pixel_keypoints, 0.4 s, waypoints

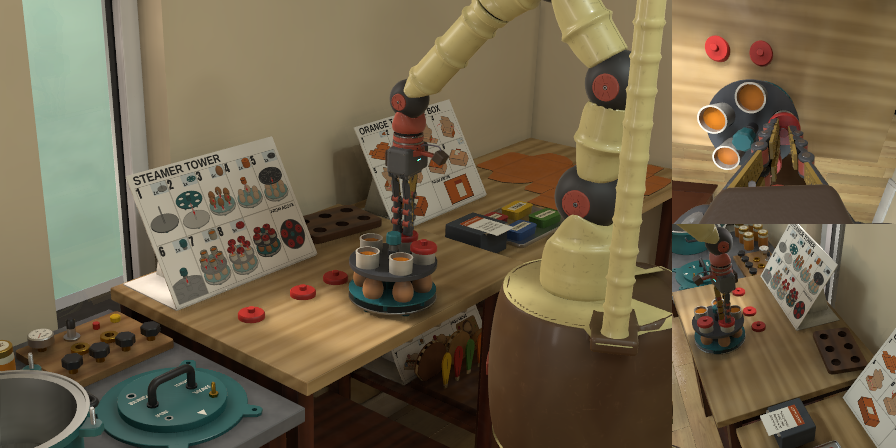R 151 0 2158, 0 93 36, 56 -29 78, 14. Base. Camera 928, 0 -93 -36

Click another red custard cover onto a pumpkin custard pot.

R570426501565507502571501500 B500500500
